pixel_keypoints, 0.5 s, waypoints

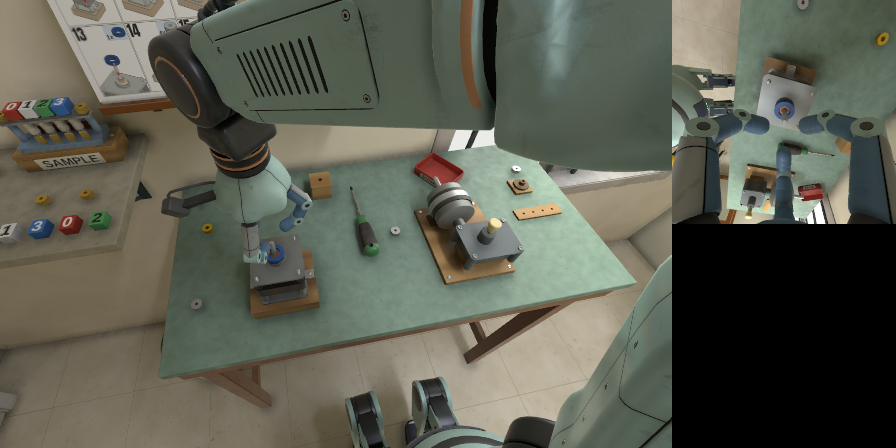R -101 17 466, 1 59 81, 7 -81 59, 37, tips 0 -26 133, 23 13 133, -23 13 133. Base. Camera 571, 0 -59 -81

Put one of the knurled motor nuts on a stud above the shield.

R414432500423570455440468540t500461515i537521516m464521516
